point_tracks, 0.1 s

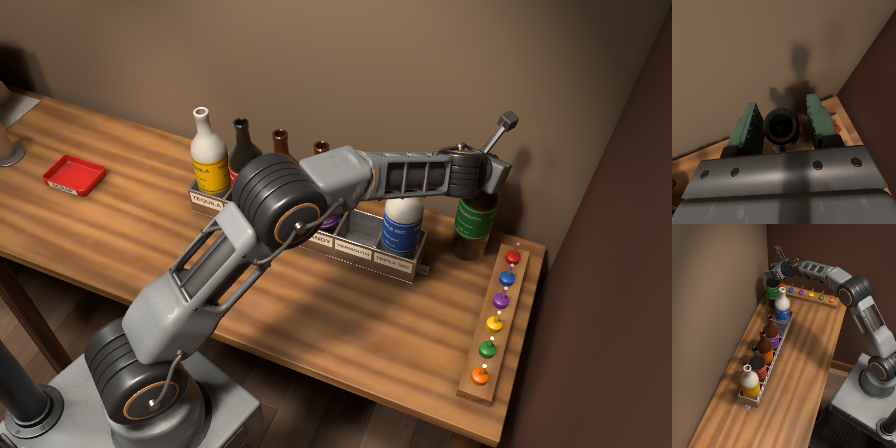R 290 -110 1138, 50 -14 85, 80 46 -39, 50. Camera 1844, 1 -66 -76
0: (468.9, 169.1, 1.036)
1: (472.7, 157.0, 1.151)
2: (506.0, 172.6, 1.124)

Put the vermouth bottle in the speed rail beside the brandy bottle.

0: (469.1, 169.3, 1.036)
1: (480.3, 160.7, 1.145)
2: (498.3, 169.2, 1.130)
